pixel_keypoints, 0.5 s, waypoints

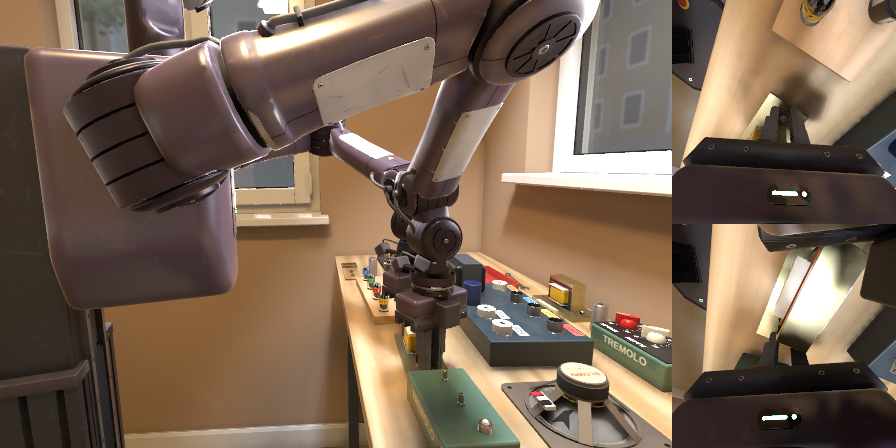R 152 224 593, 2 99 15, 87 -9 48, 15. L 148 206 716, 2 99 16, 87 -9 48, 15. Base. Camera 338, -2 -99 -15

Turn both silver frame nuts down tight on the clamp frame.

R593599499586707508597704490 L575567501579654494569656508 B500500500
